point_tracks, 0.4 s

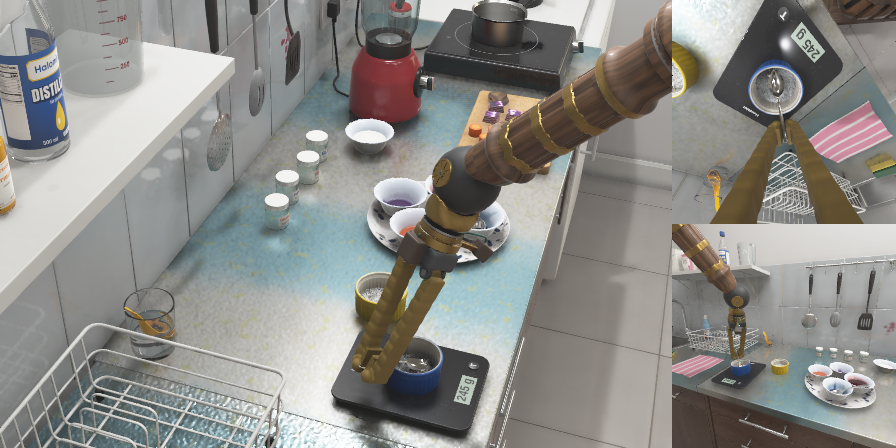R 54 211 1458, -40 85 34, 49 51 -70, 4. Camera 1951, 2 -82 -58
0: (405.1, 298.0, 1.417)
1: (366.9, 359.6, 1.466)
2: (375.3, 369.4, 1.449)

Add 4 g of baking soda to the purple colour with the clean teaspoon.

0: (409.4, 290.8, 1.415)
1: (366.6, 353.0, 1.456)
2: (373.6, 361.2, 1.442)
